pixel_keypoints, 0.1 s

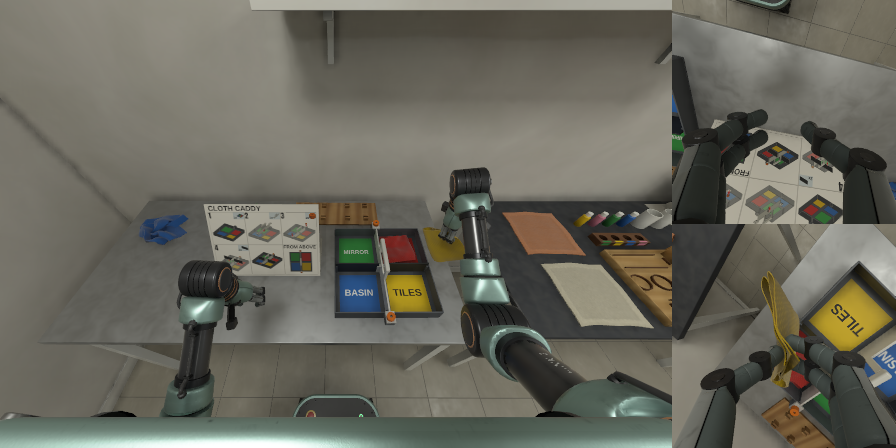R 367 35 716, 23 56 80, -69 67 -27, 1, tips 0 -8 144, 12 9 146, -12 9 146. L -248 219 635, 0 49 87, -99 15 -8, 32, tips 0 26 146, 12 -24 146, -12 -24 147. Base. Head 0 49. Camera 1638, 0 -65 -76

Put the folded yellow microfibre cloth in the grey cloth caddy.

R623483485616514486613518489t500506497i500494497m500493497 L393604485400620488421614489t500501500i500500500m500500500 B507500500
